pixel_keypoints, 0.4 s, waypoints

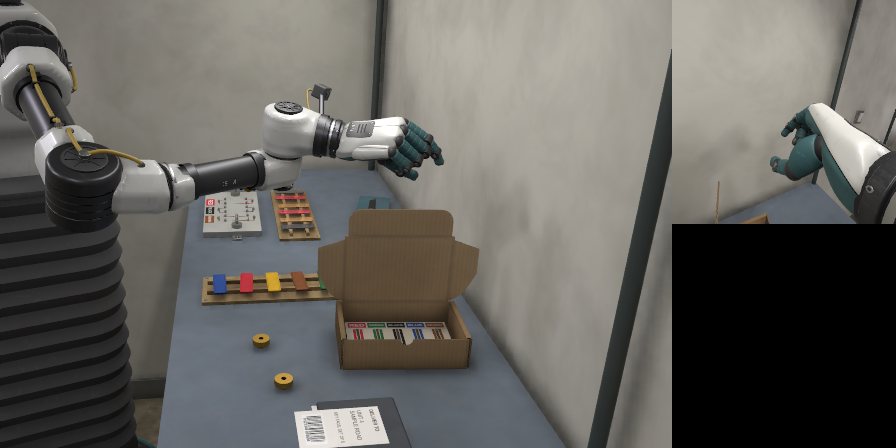R 137 -91 1066, 74 54 40, 64 -37 -67, 23, tips 15 21 124, 15 74 126, 6 44 74, -10 40 66, -21 39 60. Base. Camera 652, 3 -93 -37

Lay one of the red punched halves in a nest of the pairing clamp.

R533340507578417505596401508t500500500i500499499m500500500r500500501l500500499 B526621600
